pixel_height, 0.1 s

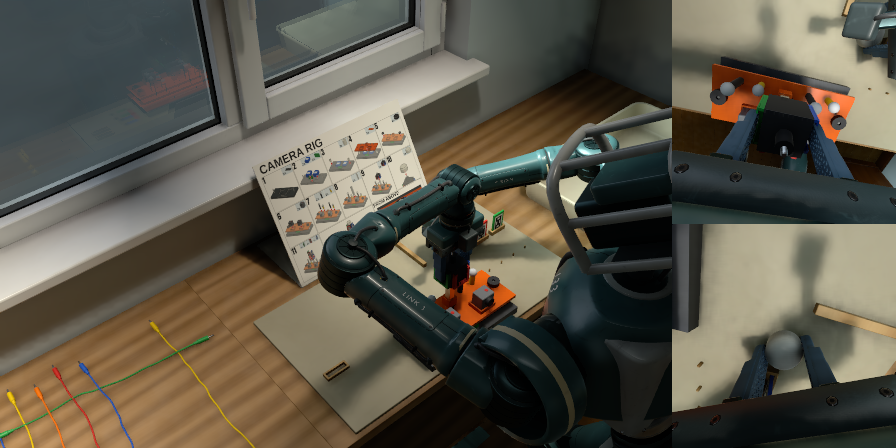R 197 1163 1213, 0 100 0, -92 0 38, 39. L 181 1021 1034, 0 100 0, 79 0 61, 58. Base. Camera 1188, -3 65 76, 100 5 0

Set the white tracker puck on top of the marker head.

R446255026500500500489 L452261179 B500500500
